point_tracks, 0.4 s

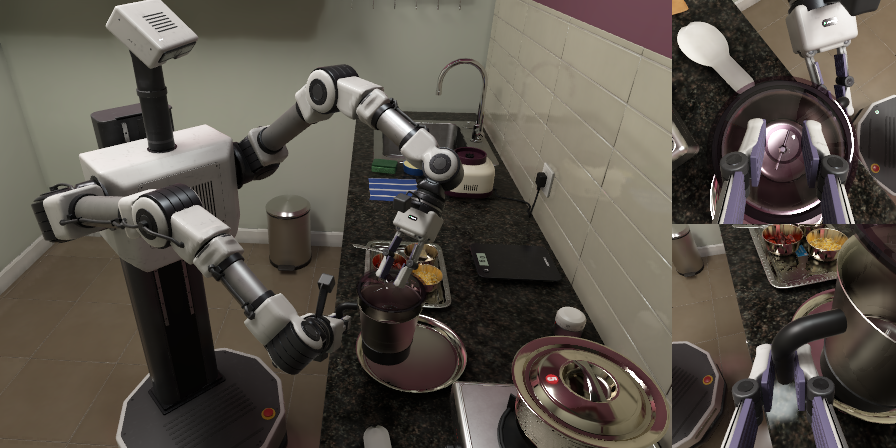R 7 194 984, 33 1 94, 94 13 -33, 14. L 105 94 919, -44 90 -3, -74 -34 58, 28. Camera 801, 0 -86 -50
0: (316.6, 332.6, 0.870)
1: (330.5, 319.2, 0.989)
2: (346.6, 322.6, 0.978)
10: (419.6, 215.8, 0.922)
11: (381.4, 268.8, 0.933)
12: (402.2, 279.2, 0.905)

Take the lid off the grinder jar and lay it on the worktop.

0: (316.2, 332.4, 0.869)
1: (333.8, 319.5, 0.986)
2: (343.2, 321.5, 0.979)
10: (420.1, 210.8, 0.916)
11: (387.5, 267.1, 0.919)
12: (396.2, 271.5, 0.907)
